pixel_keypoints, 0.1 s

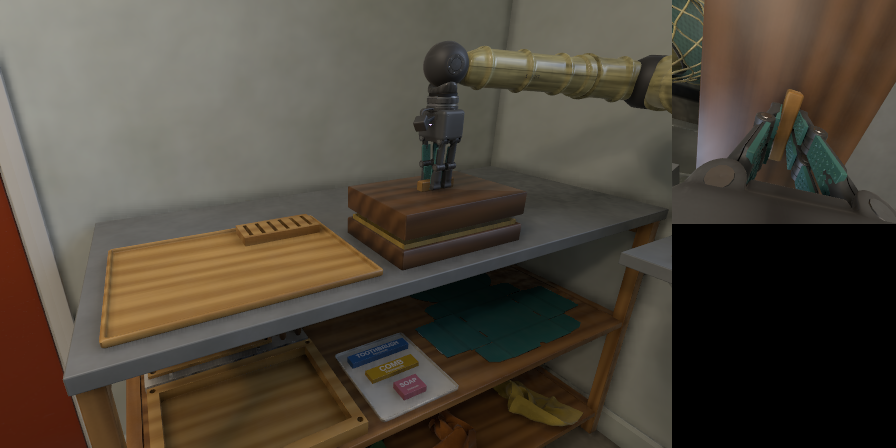R 219 -98 853, 1 93 36, -45 -31 83, 18. Camera 349, -1 -93 -36

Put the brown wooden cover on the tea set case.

R603351501602436506594432497
